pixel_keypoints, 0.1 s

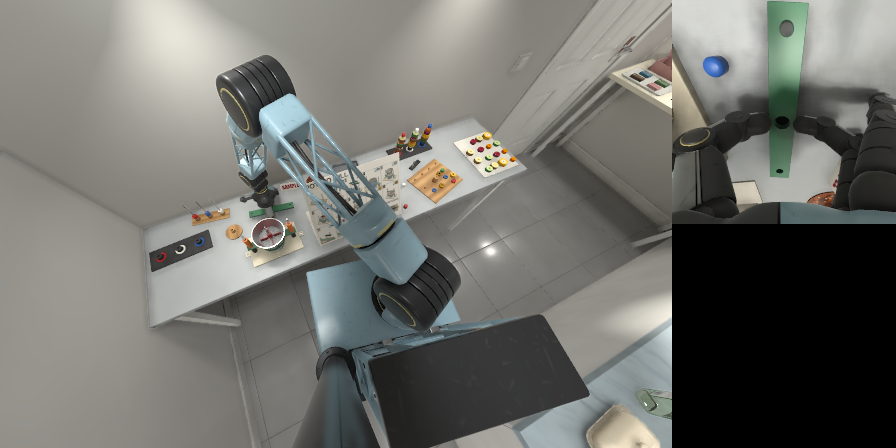R -320 -72 1117, 0 43 90, -26 -87 42, 24, tips 0 -27 157, 30 109 169, 0 21 159, -30 110 169. Base. Camera 982, 0 -45 -89

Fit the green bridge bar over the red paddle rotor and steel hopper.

R426449461433474467433465462t500512494i500495503m500482490r500496502 B500500500
